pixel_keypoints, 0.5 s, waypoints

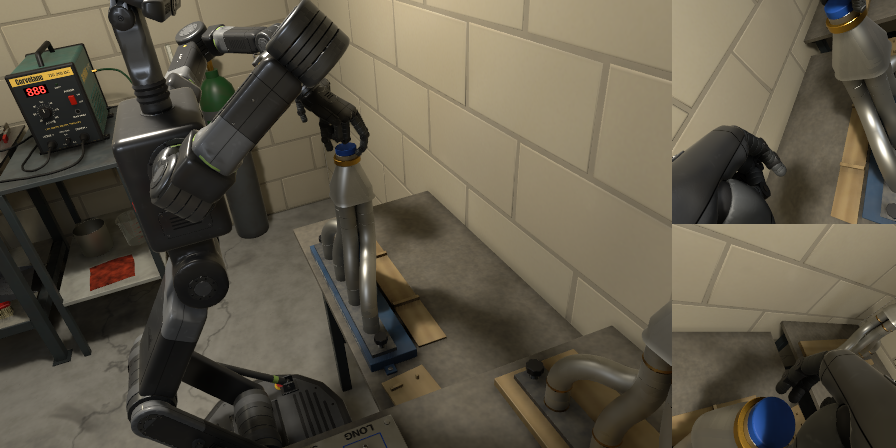R 19 -167 1104, 15 82 55, 88 14 -46, 59, tips 15 9 124, 24 84 125, 6 83 125, -10 39 65, -21 39 59. L -53 -277 1344, 11 84 53, -88 -17 45, 36, tips 15 -12 124, 15 -81 125, 6 -44 74, -10 -40 66, -21 -39 59. Base. Camera 876, -13 -83 -53

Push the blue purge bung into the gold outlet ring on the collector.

R496270475490352475520354477t500500500i500500500m500500500r500501501l500500500 L473274500470341500488343500t500500500i500500500m500500500r500500500l500500500 B500500500
